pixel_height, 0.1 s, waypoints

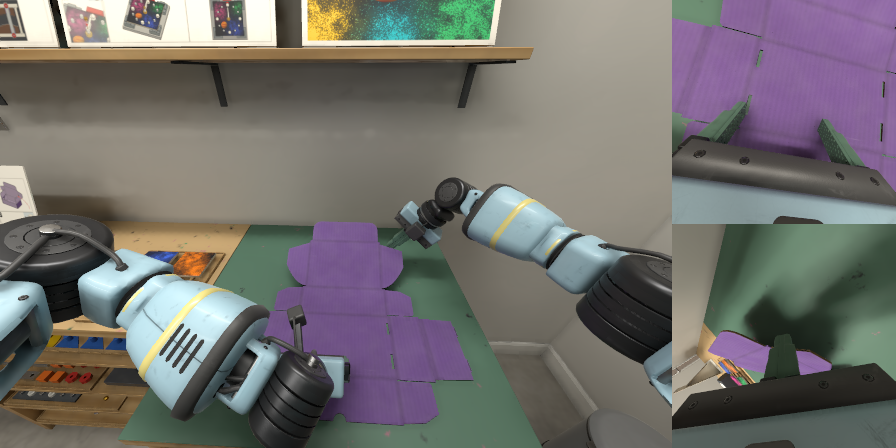R 156 403 502, -53 82 22, 71 57 -41, 0. L -41 468 224, 3 82 58, 100 0 -5, 100. Base. Head 2 34. Camera 486, 0 55 83, 100 0 0

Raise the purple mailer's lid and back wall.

R397238134474502508501 L314363007498499499500 B500500500 E496500
